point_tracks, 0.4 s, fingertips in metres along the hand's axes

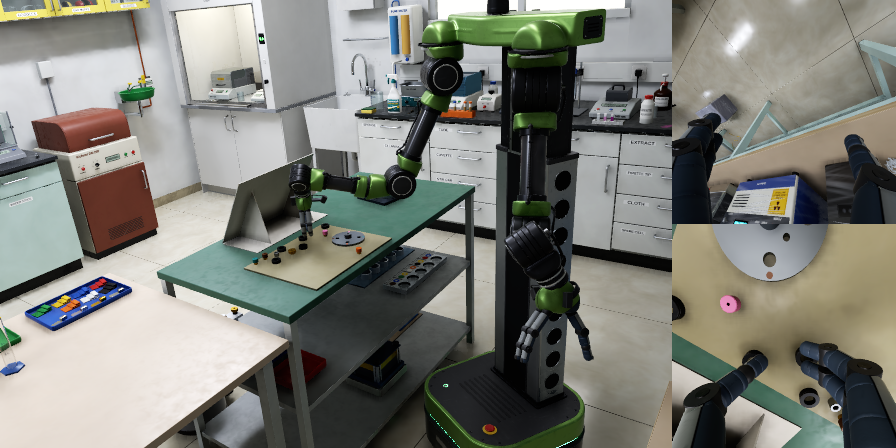R -104 21 2082, 10 92 39, 5 38 -92, 34, tips 0 -26 146, 12 25 147, -12 25 147. L 451 267 1166, -4 100 2, 98 3 18, 126, tips 0 75 145, 12 -74 147, -12 -74 147. Base. Camera 848, -9 -92 -37
0: (302.6, 198.0, 2.035)
1: (306.5, 225.8, 2.106)
2: (306.6, 231.5, 2.057)
3 thumb: (0.000, -0.026, 0.146)
4 index: (0.012, 0.025, 0.147)
5 middle: (-0.012, 0.025, 0.147)
10: (556.9, 294.7, 1.164)
11: (586.4, 352.5, 1.180)
12: (521.5, 353.2, 1.153)
13 thumb: (0.000, 0.075, 0.145)
14 index: (0.012, -0.074, 0.147)
15 middle: (-0.012, -0.074, 0.147)
base: (0.000, 0.000, 0.000)

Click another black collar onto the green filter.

0: (297.1, 205.4, 2.014)
1: (301.0, 233.4, 2.084)
2: (300.9, 239.3, 2.034)
5 middle: (-0.012, 0.026, 0.147)
10: (557.0, 294.8, 1.164)
11: (586.5, 352.7, 1.180)
12: (521.6, 353.3, 1.153)
